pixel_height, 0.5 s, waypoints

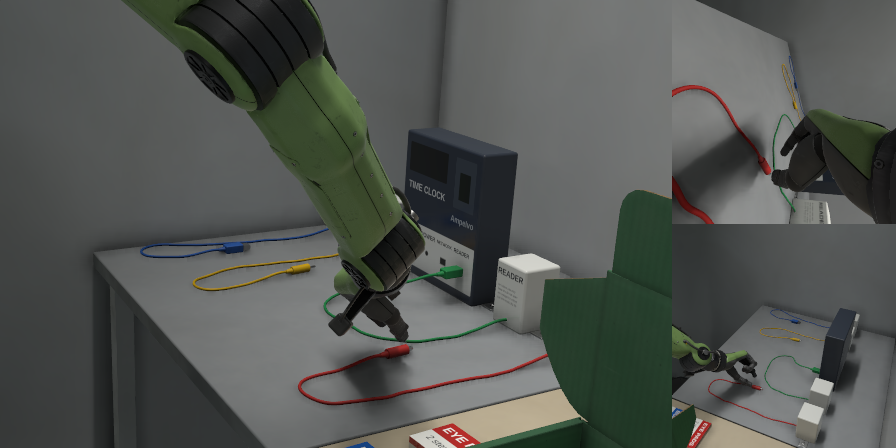R 83 437 1044, 49 77 42, -57 -8 82, 13, tips 15 27 124, 15 67 125, 6 44 75, -10 40 66. Base. Camera 484, 1 29 96, 100 -4 0

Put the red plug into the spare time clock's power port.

R392345017508505488501t500500500i500500500m499500500r500500499 B500500500
